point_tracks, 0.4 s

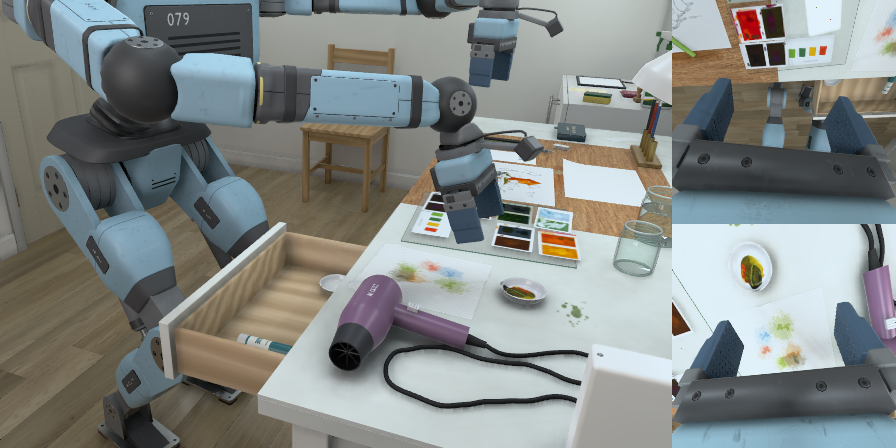R 210 -5 813, 31 92 22, -50 36 -79, 94. L 291 -279 1051, -3 92 40, -56 32 -76, 94. Camera 570, 3 -92 -40
0: (457.3, 140.8, 0.786)
1: (489.8, 206.4, 0.858)
2: (466.4, 234.0, 0.768)
10: (498.3, 7.3, 1.003)
11: (477.9, 78.9, 1.008)
12: (499.1, 72.1, 1.095)

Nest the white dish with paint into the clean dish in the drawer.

0: (475.5, 176.3, 0.833)
1: (516.2, 232.2, 0.895)
2: (503.2, 261.4, 0.801)
